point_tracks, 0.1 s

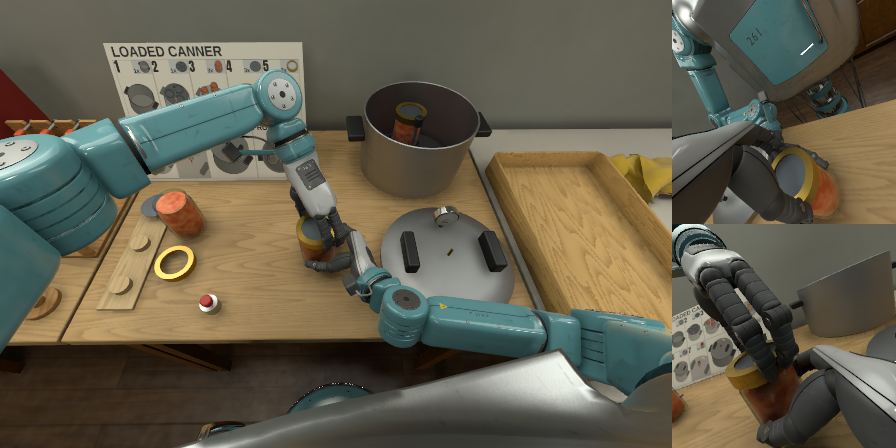R -35 47 562, -84 0 54, 34 -77 53, 66, tips 14 7 124, 24 88 125, 6 89 125. L -35 7 504, 1 57 82, -63 -63 45, 68, tips 15 -4 125, 24 -88 125, 6 -88 125. Base. Camera 1323, 0 -57 -82
0: (371.2, 249.1, 0.497)
1: (309.6, 263.9, 0.539)
2: (325.5, 229.6, 0.585)
3: (0.014, 0.007, 0.124)
4: (0.024, 0.088, 0.125)
5: (0.006, 0.089, 0.125)
10: (310.4, 181.2, 0.405)
11: (302.0, 212.0, 0.523)
12: (330.8, 242.6, 0.484)
13: (0.015, -0.004, 0.125)
14: (0.024, -0.088, 0.125)
15: (0.006, -0.088, 0.125)
base: (0.000, 0.000, 0.000)

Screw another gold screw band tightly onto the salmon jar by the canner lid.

0: (370.8, 248.9, 0.498)
1: (310.8, 260.6, 0.543)
2: (323.8, 232.2, 0.582)
3: (0.016, 0.039, 0.119)
4: (0.023, 0.073, 0.125)
5: (0.006, 0.072, 0.123)
10: (310.7, 181.3, 0.405)
11: (303.9, 214.0, 0.520)
12: (327.8, 239.9, 0.487)
13: (0.016, -0.036, 0.121)
14: (0.022, -0.070, 0.124)
15: (0.006, -0.073, 0.123)
